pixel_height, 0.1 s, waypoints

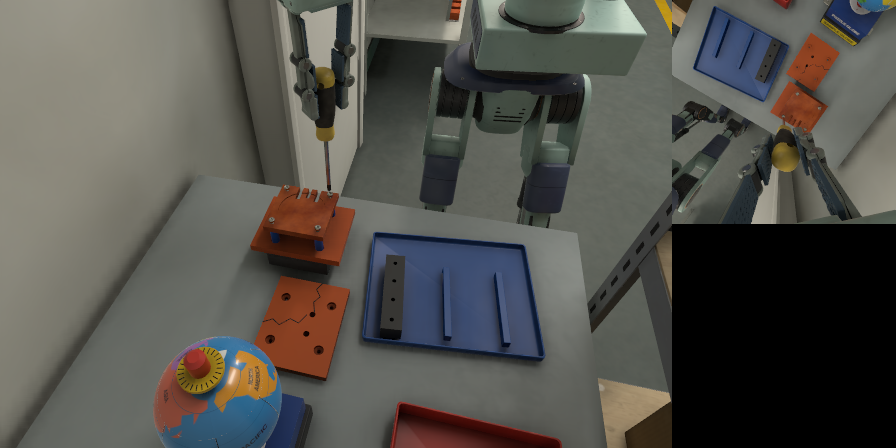R -24 313 497, -1 100 -1, -84 -1 -55, 32. Base. Camera 589, -2 75 66, 100 3 0

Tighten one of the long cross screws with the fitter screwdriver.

R324100268500500500491 B500500500
